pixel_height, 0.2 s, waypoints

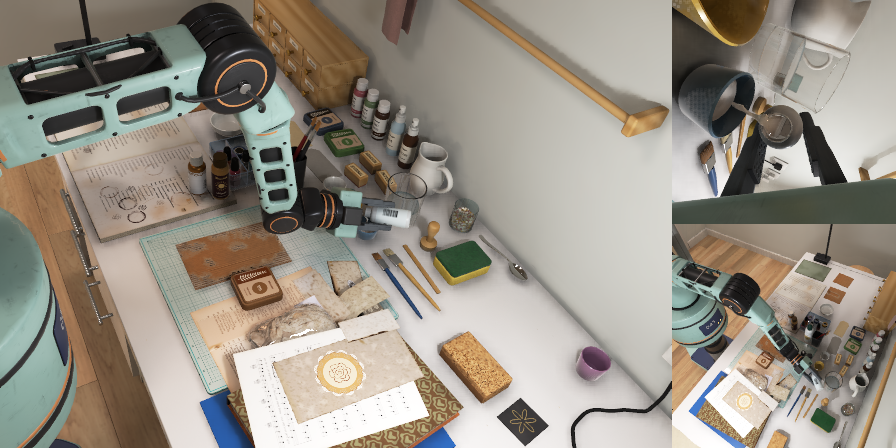R 211 823 866, 94 23 25, 5 -82 57, 34. Camera 883, 8 70 71, 99 -12 0

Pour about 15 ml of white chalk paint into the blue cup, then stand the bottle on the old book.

R391214064498500490490
